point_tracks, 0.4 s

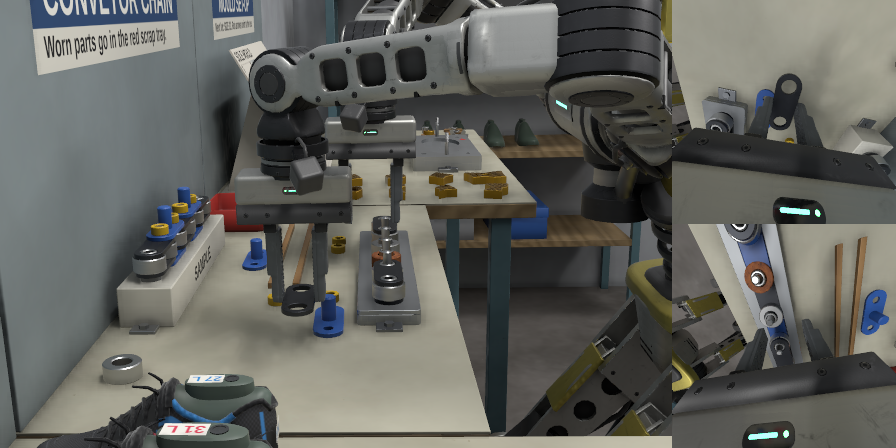R 45 -14 1070, 2 97 24, -100 2 4, 49. L -38 65 849, 3 97 25, -100 2 4, 31. Base. Camera 326, -3 -97 -25
0: (369.2, 117.8, 1.041)
1: (397.6, 211.4, 1.069)
2: (343.7, 212.2, 1.072)
10: (292.8, 170.8, 0.819)
11: (273.1, 287.7, 0.850)
12: (323.0, 286.8, 0.848)
base: (0.000, 0.000, 0.000)

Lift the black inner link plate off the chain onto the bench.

0: (385.2, 135.6, 0.982)
1: (414.8, 234.1, 1.010)
2: (357.7, 234.9, 1.013)
10: (264.4, 190.0, 0.858)
11: (260.2, 300.9, 0.888)
12: (279.0, 300.7, 0.887)
